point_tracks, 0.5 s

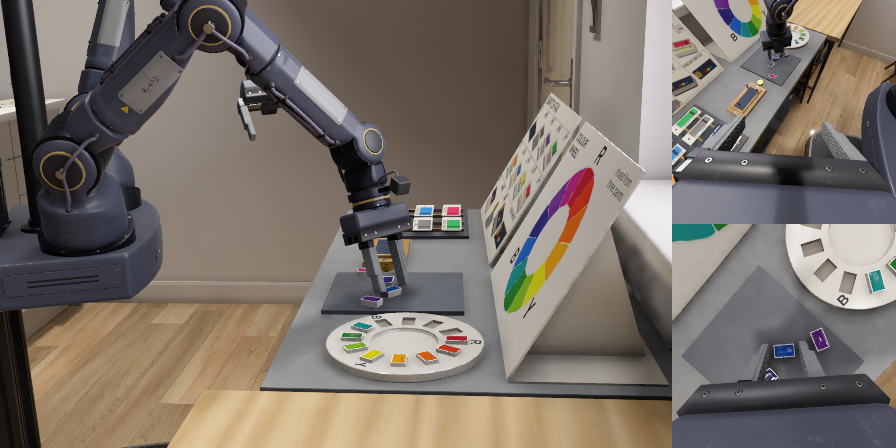R 88 93 1318, 24 97 -1, -77 18 -60, 42. L -108 -187 1623, 29 82 -50, -94 16 -29, 110. Camera 453, -4 -97 -25
0: (371.8, 208.2, 1.320)
1: (403.8, 276.3, 1.337)
2: (375.5, 285.0, 1.299)
10: (265.3, 83.9, 1.683)
11: (248.5, 132.5, 1.605)
12: (311.8, 124.1, 1.642)

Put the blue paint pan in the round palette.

0: (371.1, 209.8, 1.321)
1: (394.5, 280.5, 1.325)
2: (384.5, 283.6, 1.312)
10: (265.3, 84.0, 1.683)
11: (248.6, 132.6, 1.605)
12: (311.8, 124.1, 1.642)
